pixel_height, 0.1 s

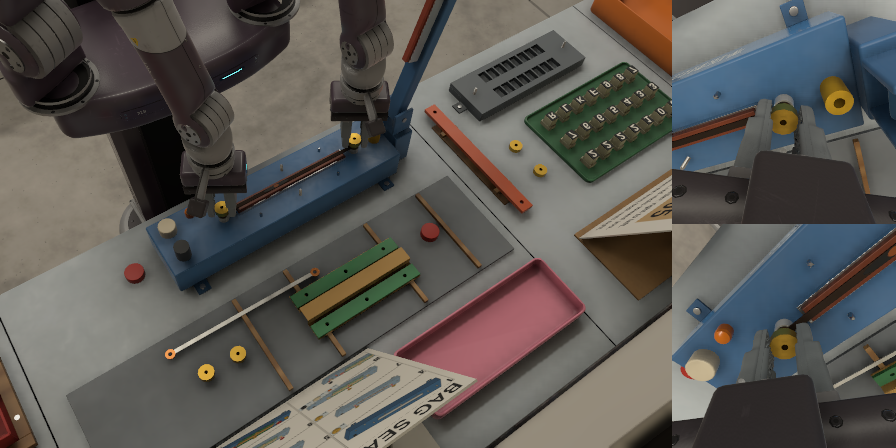R -148 883 555, 0 100 0, 100 0 5, 23. L 74 883 707, -1 100 0, 100 1 5, 23. Base. Camera 973, 4 86 51, 100 -5 0

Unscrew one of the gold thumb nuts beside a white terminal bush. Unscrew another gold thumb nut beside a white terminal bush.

R221206090500465500477 L354137089501466499477 B500500500
